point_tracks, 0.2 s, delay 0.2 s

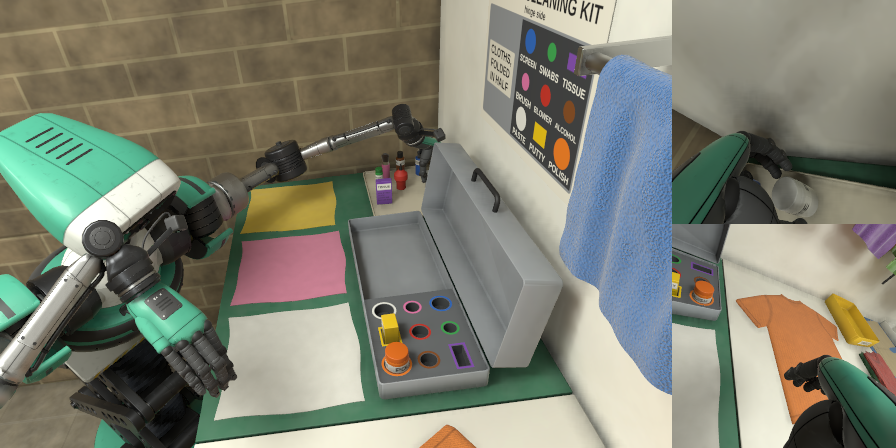R -203 203 703, 10 83 54, 82 24 -52, 96, tips 15 -12 123, 21 106 124, 4 106 125, -13 107 122, -28 104 102. L 276 -147 1361, 10 83 54, -71 45 -55, 51, tips 15 -13 125, 24 -80 125, 6 -80 126, -10 -40 66, -22 -39 60. Base. Camera 707, -10 -83 -55
0: (176.6, 299.3, 0.637)
1: (174.1, 344.5, 0.733)
2: (226.4, 375.1, 0.673)
3: (0.015, -0.012, 0.123)
4: (0.021, 0.106, 0.124)
5: (0.004, 0.106, 0.125)
6: (-0.013, 0.107, 0.122)
7: (-0.028, 0.104, 0.102)
10: (430.7, 133.4, 1.296)
11: (422.9, 177.1, 1.341)
12: (437.7, 167.6, 1.380)
13: (0.015, -0.013, 0.125)
14: (0.024, -0.080, 0.125)
15: (0.006, -0.080, 0.126)
16: (-0.010, -0.040, 0.066)
17: (-0.022, -0.039, 0.060)
base: (0.000, 0.000, 0.000)

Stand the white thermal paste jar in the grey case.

0: (176.7, 299.4, 0.637)
1: (174.1, 344.6, 0.733)
2: (226.4, 375.2, 0.673)
10: (430.7, 133.4, 1.296)
11: (424.5, 176.0, 1.346)
12: (436.1, 168.5, 1.376)
13: (0.015, -0.021, 0.125)
14: (0.024, -0.071, 0.125)
15: (0.006, -0.071, 0.126)
17: (-0.021, -0.039, 0.060)
